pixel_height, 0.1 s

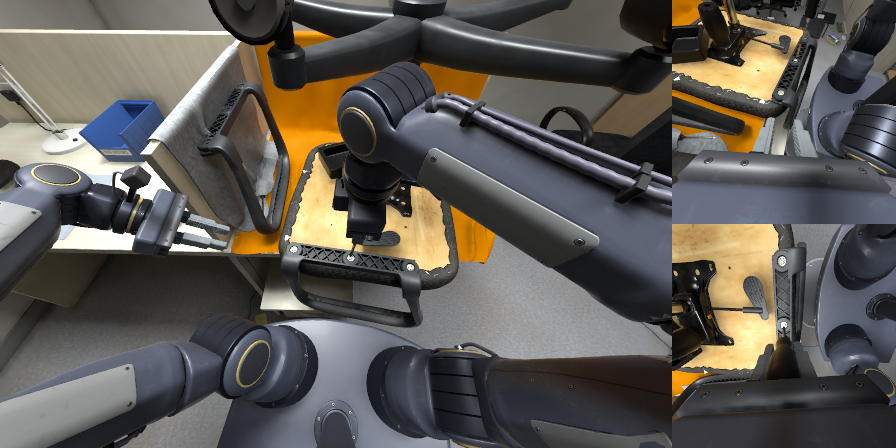R 41 332 225, -2 99 10, -10 10 -99, 27. L -231 381 239, 76 65 8, 11 0 -99, 26. Base. Head 9 54. Camera 571, 0 81 58, 100 0 0

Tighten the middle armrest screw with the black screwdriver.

R357229238500500500473 L220236190 B500500500 E500500
